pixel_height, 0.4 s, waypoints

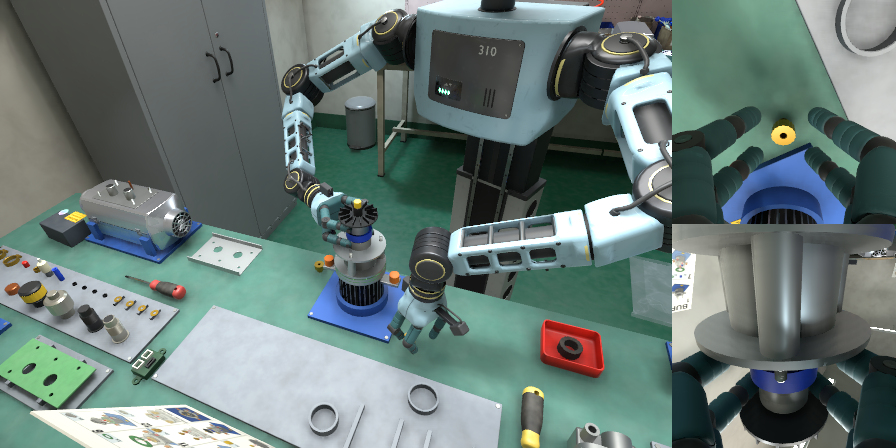R 7 488 606, 57 0 -82, 82 0 57, 41, tips 19 -29 130, 19 28 130, -19 25 130, -19 -26 130. L 110 637 459, -5 100 6, -81 0 -58, 35, tips 18 26 131, 19 -25 131, -19 -25 131, -19 25 131. Base. Camera 693, -5 61 79, 100 8 0

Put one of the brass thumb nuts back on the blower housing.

R357229204500500500485t500514497i500480494m500482494r500518494 L416337042500500500501t500500500i500500500m500500500r500500500 B500500500
